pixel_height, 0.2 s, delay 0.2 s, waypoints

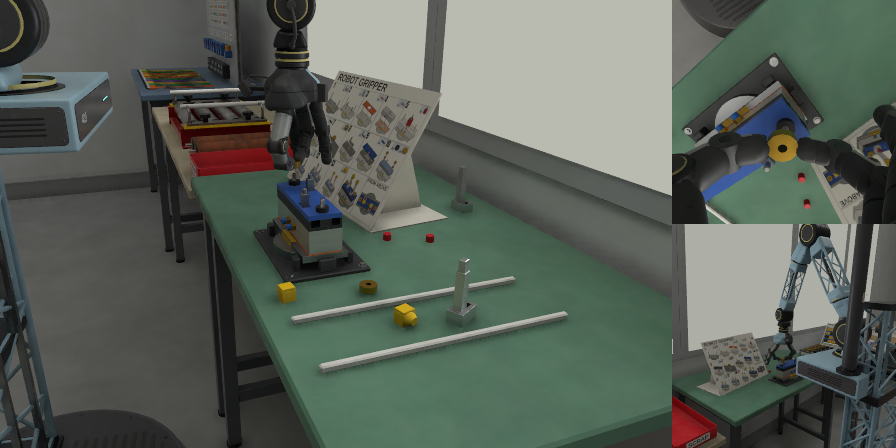R -75 280 1015, 0 100 0, 33 0 95, 23, tips 0 -25 157, 30 94 176, 0 21 160, -30 95 176. Base. Camera 423, 0 36 93, 100 -1 0

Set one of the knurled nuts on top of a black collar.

R294167138502500500486t500505498i500500500m500490495r500500500 B500500501
